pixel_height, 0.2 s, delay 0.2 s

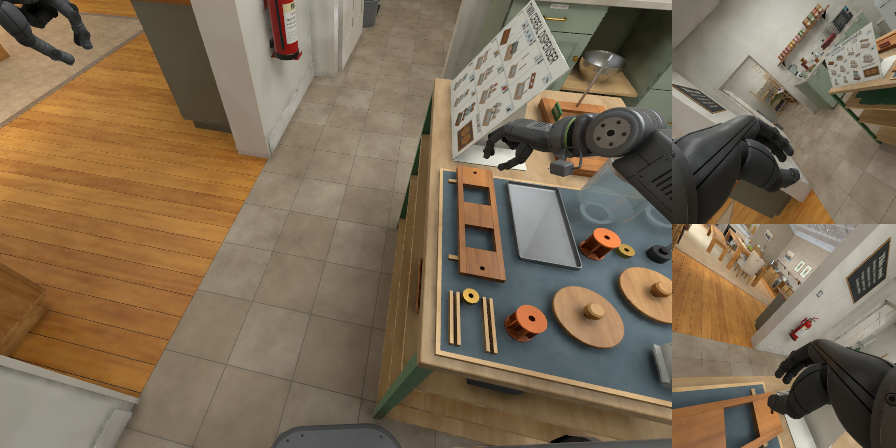R 321 406 477, -12 96 24, -53 -27 80, 22, tips 12 22 104, 20 56 106, 5 57 105, -8 34 56, -18 33 50. L -348 178 432, 10 93 36, -47 36 -81, 16, tips 13 -25 105, 20 -53 105, 5 -54 106, -8 -34 55, -18 -33 50. Base. Head -2 52. Camera 560, 0 79 61, 100 0 0

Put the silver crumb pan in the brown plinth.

R502167138498462480501t500500500i500500500m500499500l500500500 L071046382500500500501t500500500i500500500m500500500r500500500l500500500 B500500500
